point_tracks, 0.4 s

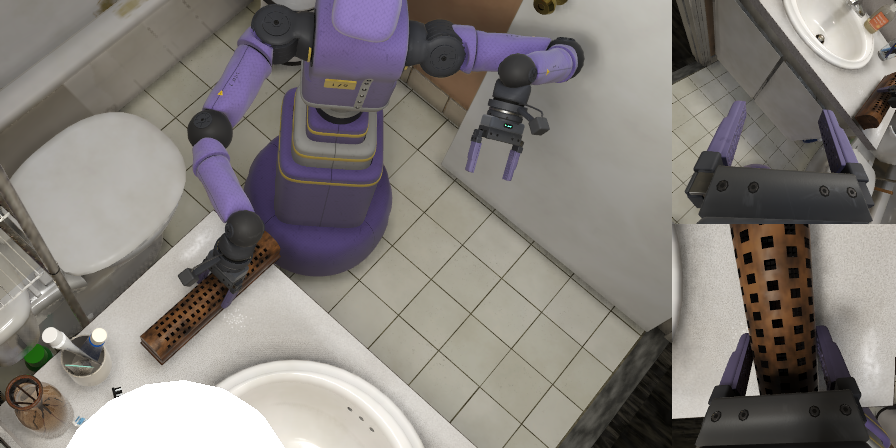R -225 121 1580, -39 64 67, -72 -66 21, 56. L 276 -97 1529, -24 96 16, -91 -17 -37, 68. Camera 1589, 11 -38 -92
0: (233.5, 248.6, 1.500)
1: (227.8, 302.5, 1.572)
2: (199.4, 274.9, 1.588)
10: (507.3, 103.0, 1.510)
11: (467.8, 163.8, 1.513)
12: (509.4, 173.4, 1.546)

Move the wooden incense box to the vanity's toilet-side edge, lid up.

0: (208.2, 235.6, 1.502)
1: (202.7, 288.3, 1.576)
2: (177.6, 265.0, 1.589)
10: (507.2, 102.9, 1.510)
11: (467.7, 163.6, 1.513)
12: (509.3, 173.2, 1.545)
